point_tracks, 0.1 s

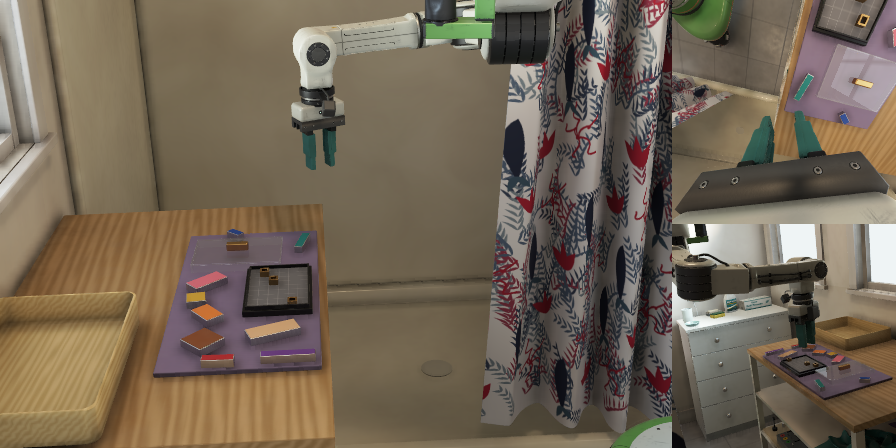R -32 -127 1870, 4 92 39, -90 20 -39, 31. Base. Camera 792, -4 -92 -39
0: (316.5, 101.9, 1.824)
1: (330.6, 157.6, 1.881)
2: (307.7, 162.0, 1.860)
base: (0.000, 0.000, 0.000)

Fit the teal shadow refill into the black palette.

0: (308.7, 126.3, 1.834)
1: (323.4, 182.0, 1.884)
2: (299.6, 184.5, 1.876)
